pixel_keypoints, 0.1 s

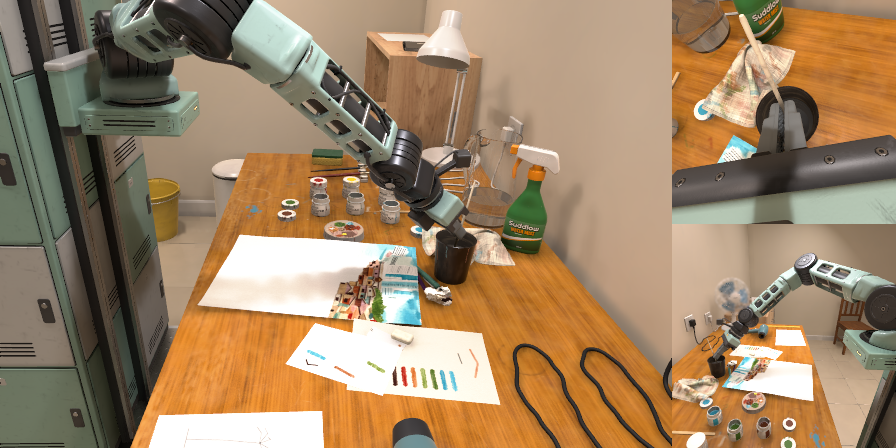R 223 12 897, 58 50 65, 51 40 -76, 4. Camera 508, 3 -89 -45

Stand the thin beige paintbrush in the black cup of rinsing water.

R589459502615507499621513504
